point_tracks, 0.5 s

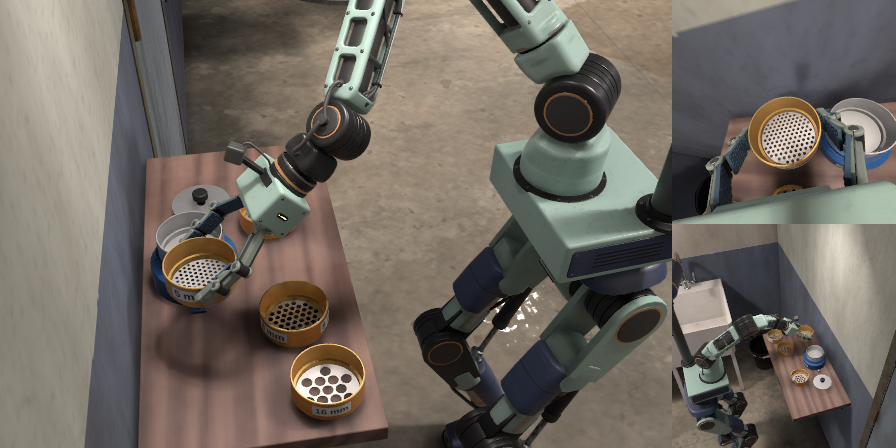R -194 62 1073, -71 66 25, -33 -62 71, 104. Camera 1748, 0 -75 -67
0: (255.7, 210.2, 1.043)
1: (207.5, 297.0, 1.029)
2: (189.4, 238.9, 1.116)

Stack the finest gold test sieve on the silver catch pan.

0: (240.4, 158.4, 1.107)
1: (191.5, 235.6, 1.100)
2: (180.2, 187.7, 1.181)
